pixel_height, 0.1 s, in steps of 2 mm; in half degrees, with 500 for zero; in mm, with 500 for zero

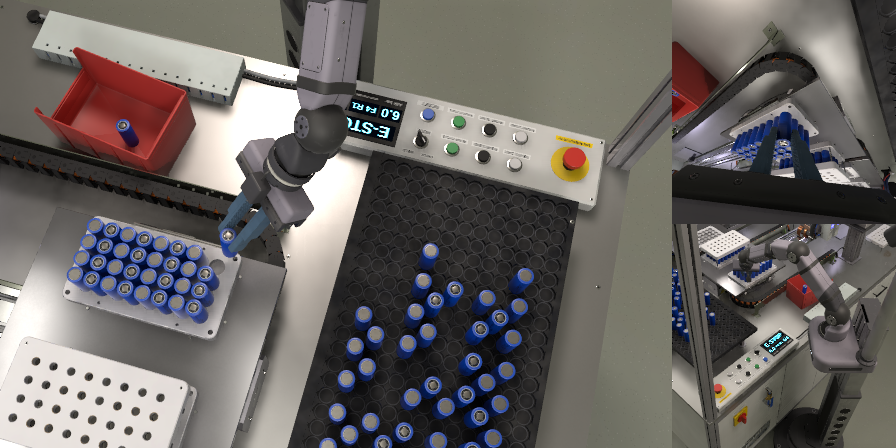R -165 1077 360, -52 81 -28, 49 2 -87, 25. Camera 2141, 0 94 33, 100 0 0

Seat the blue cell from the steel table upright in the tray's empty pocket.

R224243529499500501475
